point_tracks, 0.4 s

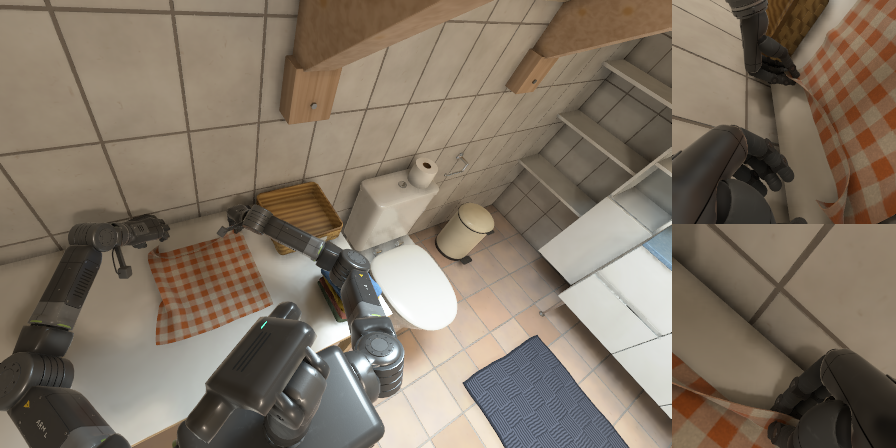R -350 18 1151, -28 54 80, -54 -77 33, 0, tips 15 41 124, 21 54 126, 4 48 125, -13 47 122, -27 49 110. L -546 51 987, -38 27 89, -77 44 -46, 33, tips 15 -23 124, 21 -71 125, 4 -70 125, -13 -72 122, -28 -74 109. Base. Camera 994, 23 -60 -76
0: (235.6, 208.3, 1.056)
1: (235.5, 230.4, 1.148)
2: (233.0, 225.9, 1.155)
3: (0.015, 0.041, 0.124)
4: (0.021, 0.054, 0.126)
5: (0.004, 0.048, 0.125)
6: (-0.013, 0.047, 0.122)
7: (-0.027, 0.049, 0.110)
10: (146.4, 230.0, 0.881)
11: (142.2, 244.3, 0.975)
12: (160.6, 236.1, 0.999)
13: (0.015, -0.023, 0.124)
14: (0.021, -0.071, 0.125)
15: (0.004, -0.070, 0.125)
16: (-0.013, -0.072, 0.122)
17: (-0.028, -0.074, 0.109)
base: (0.000, 0.000, 0.000)

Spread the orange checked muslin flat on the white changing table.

3: (0.016, 0.053, 0.119)
4: (0.020, 0.045, 0.123)
5: (0.004, 0.045, 0.124)
6: (-0.013, 0.048, 0.122)
10: (146.3, 235.8, 0.888)
11: (142.7, 243.7, 0.988)
12: (161.9, 239.9, 1.008)
13: (0.015, -0.024, 0.124)
14: (0.021, -0.070, 0.125)
17: (-0.028, -0.073, 0.109)
